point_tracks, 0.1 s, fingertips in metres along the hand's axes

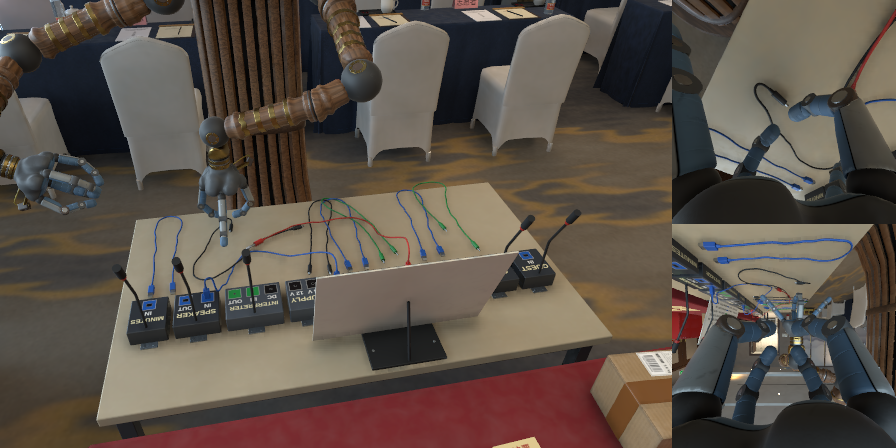R -642 -85 1355, 86 29 43, 20 -95 24, 38, tips 0 -29 179, 28 0 179, 0 29 179, -29 0 179. L -325 -22 1549, 0 80 60, 100 -6 8, 23, tips 0 22 163, 144 0 160, 0 -21 163, -143 0 160. Base. Camera 965, 0 -80 -60
0: (42.3, 175.8, 1.304)
1: (88.7, 201.1, 1.348)
2: (95.7, 180.7, 1.362)
3 thumb: (0.000, -0.029, 0.179)
4 index: (0.028, 0.000, 0.179)
5 middle: (0.000, 0.029, 0.179)
6 ring: (-0.029, 0.000, 0.179)
10: (221.9, 182.2, 1.477)
11: (234.5, 215.4, 1.550)
12: (220.0, 216.3, 1.547)
13 thumb: (0.000, 0.022, 0.163)
14 index: (0.144, 0.000, 0.160)
15 middle: (0.000, -0.021, 0.163)
16 ring: (-0.143, 0.000, 0.160)
base: (0.000, 0.000, 0.000)

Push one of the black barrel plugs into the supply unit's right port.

0: (42.4, 175.9, 1.304)
1: (88.8, 201.1, 1.348)
2: (95.7, 180.7, 1.362)
4 index: (0.028, -0.001, 0.179)
5 middle: (0.000, 0.028, 0.179)
6 ring: (-0.028, 0.000, 0.179)
10: (223.6, 191.7, 1.497)
11: (236.0, 224.2, 1.570)
12: (221.6, 225.0, 1.567)
14 index: (0.147, 0.000, 0.157)
16 ring: (-0.147, 0.000, 0.156)
